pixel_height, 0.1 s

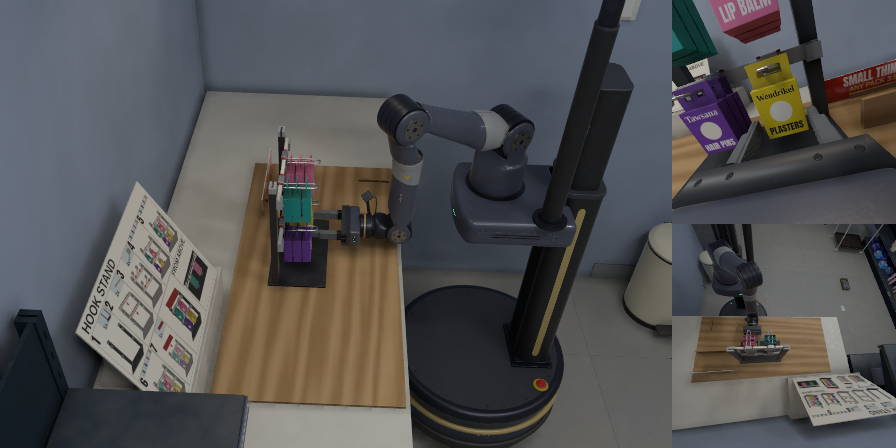R -22 1212 1418, -100 0 2, 2 0 100, 66. Base. Camera 1277, 2 65 76, 100 -3 0

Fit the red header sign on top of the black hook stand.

R321222067500500500460
